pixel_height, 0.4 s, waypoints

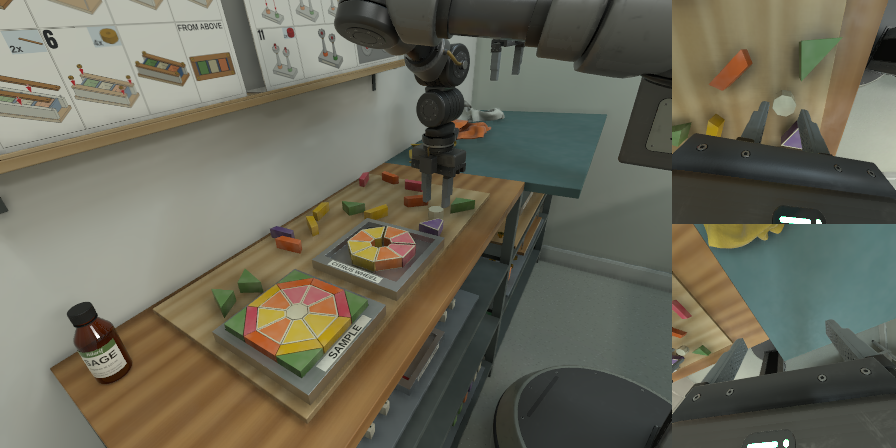R 485 146 1113, 0 100 0, 77 0 63, 110. L 200 358 747, 0 100 0, 65 0 -76, 41. Base. Camera 420, -5 47 88, 100 10 0

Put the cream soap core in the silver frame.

R505072274 L435204045500499500500 B500500500
